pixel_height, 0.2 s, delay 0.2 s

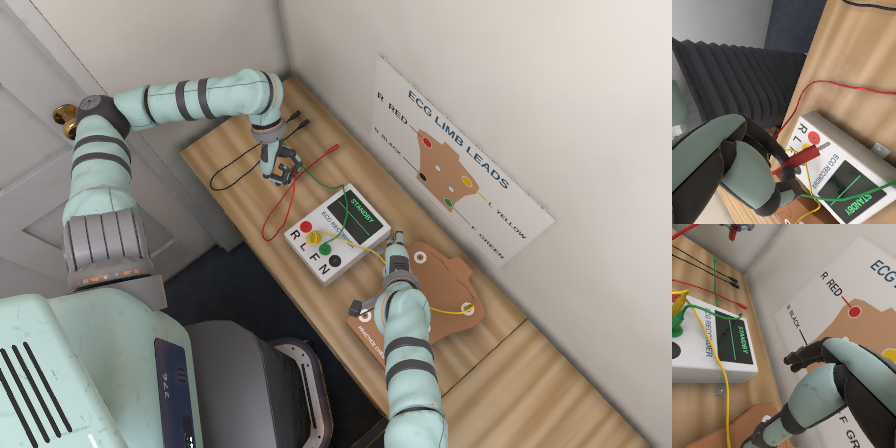R 80 904 245, 2 98 18, 10 -18 98, 81, tips 13 -10 103, 18 89 104, 3 90 105. L -111 866 421, 66 74 -12, 61 -43 67, 0, tips 14 -31 90, 16 -44 92, 6 -38 53. Base. Camera 1056, -3 94 34, 100 3 0

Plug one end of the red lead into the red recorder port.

R391262153 L290205158457460487501t502492496i502508495m500500500 B500500500
